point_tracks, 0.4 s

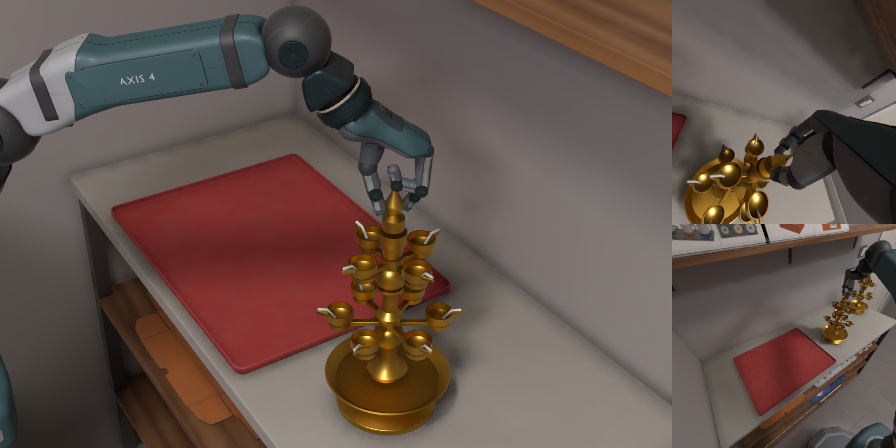R 70 -26 1152, -1 84 55, 100 3 -3, 7, tips 10 30 125, 21 60 125, 7 44 70. Base. Camera 930, 0 -83 -55
0: (398.4, 110.5, 1.086)
1: (382.9, 201.0, 1.152)
2: (405.5, 201.6, 1.151)
3: (0.010, 0.030, 0.125)
4: (0.021, 0.060, 0.125)
5: (0.007, 0.044, 0.070)
base: (0.000, 0.000, 0.000)

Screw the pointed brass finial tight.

0: (398.0, 109.6, 1.085)
1: (382.0, 200.1, 1.152)
2: (405.7, 200.7, 1.151)
3: (0.016, 0.027, 0.124)
4: (0.015, 0.065, 0.125)
